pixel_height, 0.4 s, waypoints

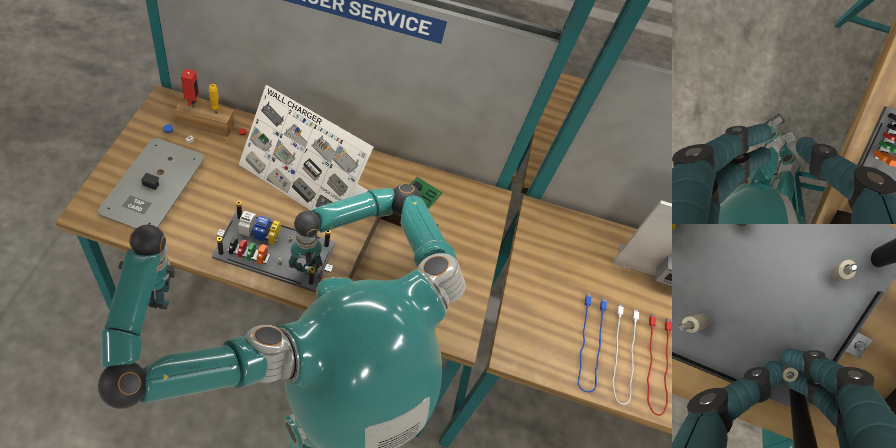R 41 1698 1037, 2 100 1, 98 -2 21, 0, tips 0 -8 145, 12 6 146, -12 9 147. L -309 1422 778, 0 100 1, 12 -1 99, 21, tips 0 19 146, 12 -19 146, -12 -18 147. Base. Camera 1737, 6 81 58, 100 -8 0

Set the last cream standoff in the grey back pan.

R304268030t500505498i500498499m500493498 L162293315500500500499t500500501i500500500m500500500 B500500500
